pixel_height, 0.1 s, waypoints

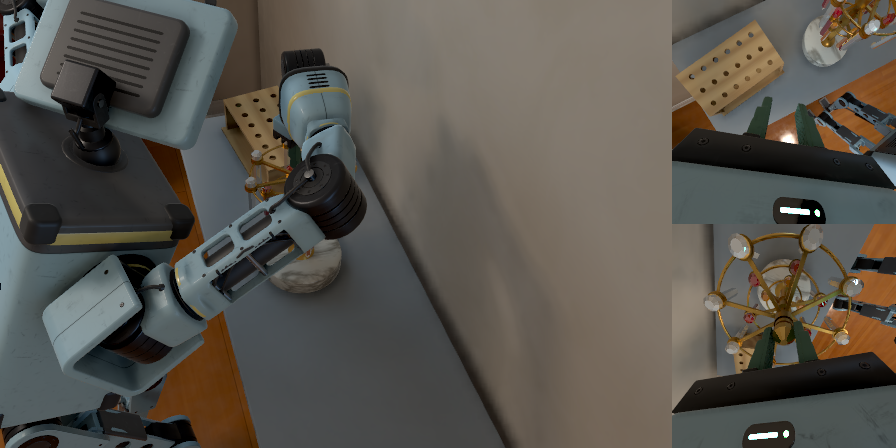R -26 901 989, 0 100 0, -67 0 -75, 28. L -240 876 1224, 42 90 -15, -35 0 -94, 33. Base. Camera 1220, 3 74 67, 100 -5 0

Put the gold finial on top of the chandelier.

R301158318499504500472 L206073344500501499500 B500500500
